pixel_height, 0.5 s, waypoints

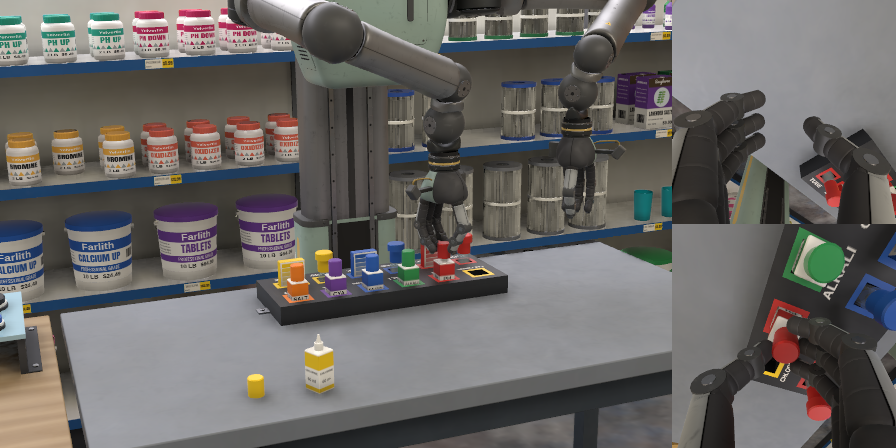R 196 505 1764, 1 100 -1, -71 1 71, 19, tips 0 -18 145, 23 12 145, 0 19 147, -23 12 145. L 472 468 1889, 0 100 -1, -43 -1 -90, 36, tips 0 28 145, 23 -26 147, 0 -26 147, -23 -25 147. Base. Camera 608, -1 25 97, 100 3 0

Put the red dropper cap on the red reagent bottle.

R443244101501633500484t500513495i500496499m500486495r500497499 L573206140500500500501t500500500i500500500m500500500r500500500 B500500500
